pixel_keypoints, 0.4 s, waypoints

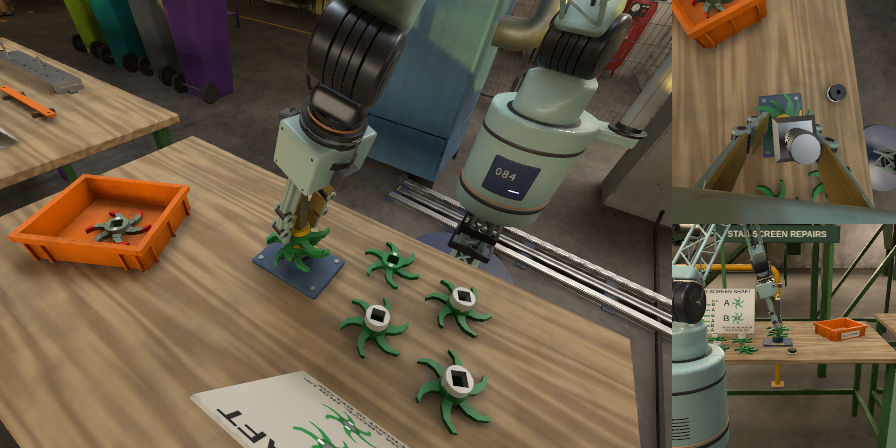R -73 -1 610, -28 55 79, 71 -44 55, 61. Base. Camera 1320, 8 -73 -68

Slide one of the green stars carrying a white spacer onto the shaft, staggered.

R476433492444509488479480497 B500500500
